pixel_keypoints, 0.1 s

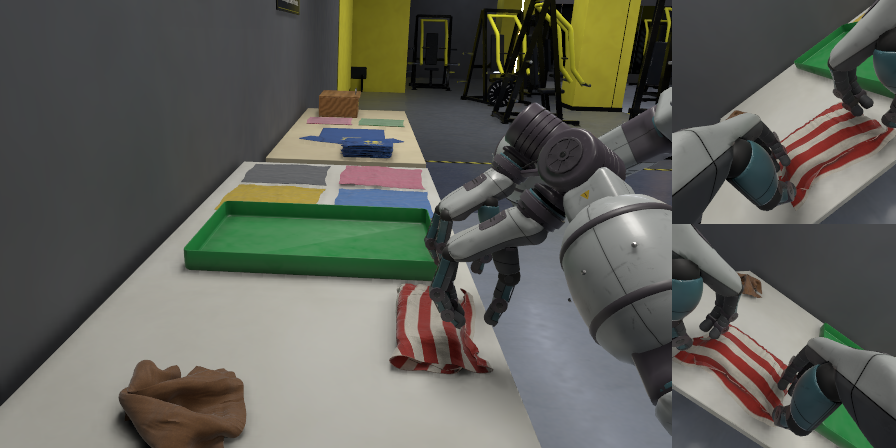R 223 70 1010, 1 95 31, -100 0 2, 26, tips 21 35 153, 30 81 155, 6 81 154. L 202 128 840, 0 95 31, 99 5 -16, 26, tips 21 -34 154, 30 -81 155, 6 -81 154. Base. Camera 465, 2 -95 -32

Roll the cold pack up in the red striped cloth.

R628460501637558500608558500t500497500i500503500m500503500 L640514501652630502616627502t500502499i500498500m500498500 B500500500
